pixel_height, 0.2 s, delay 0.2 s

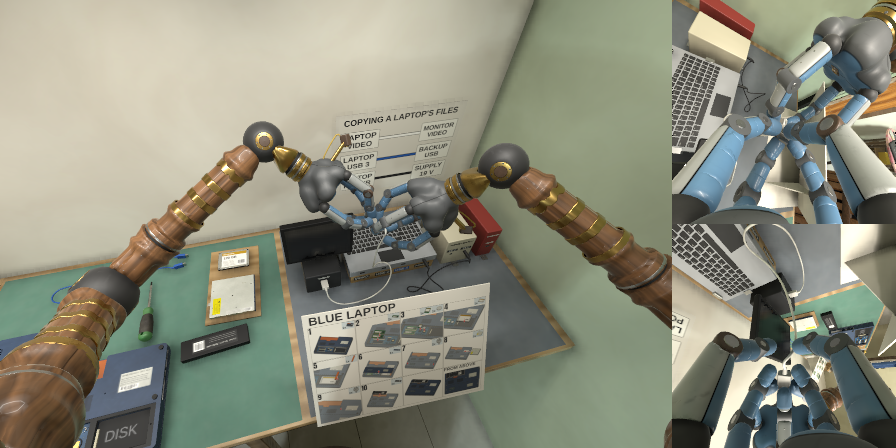R 117 553 499, -66 74 14, -66 -48 -57, 36, tips 0 -28 179, 28 0 179, 0 28 179, -28 0 179. L 73 523 508, 78 60 -17, 58 -80 -12, 6, tips 0 12 174, 18 0 177, -1 -13 175, -16 2 176. Base. Camera 862, 0 73 68, 100 0 0

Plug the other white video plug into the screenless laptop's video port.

R383227309498506509489t500505500i496500500m500493500r505500500 L366215339500500500494t500496498i482497489m500515490r517497490 B500500500
